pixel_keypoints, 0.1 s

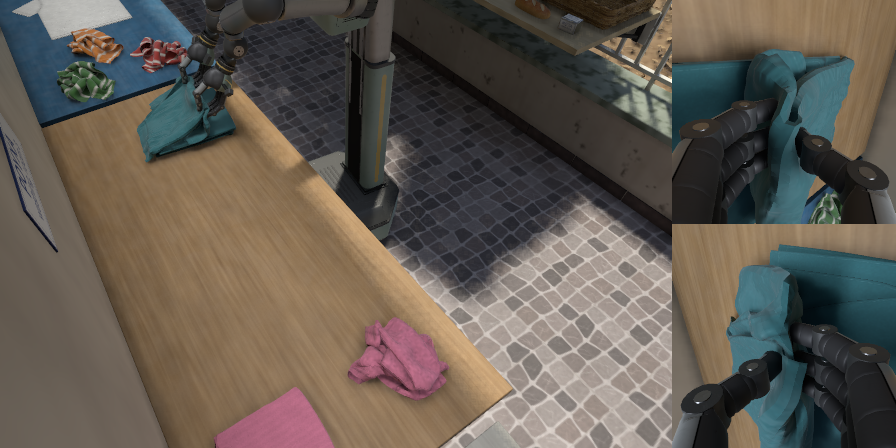R -522 -505 1651, -55 72 42, 66 6 75, 4, tips 0 -9 143, 23 12 147, 0 13 145, -23 14 148. L -439 -384 1551, -55 72 42, -70 -12 -70, 5, tips 0 11 144, 23 -12 147, 0 -12 145, -23 -13 147. Base. Camera 1898, -1 -64 -77

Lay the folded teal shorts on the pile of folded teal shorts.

R372244509355287510358289505t500513494i500499500m500484492r500497499 L389284509370327510374330505t500485493i500501499m500517492r500502499 B500500500
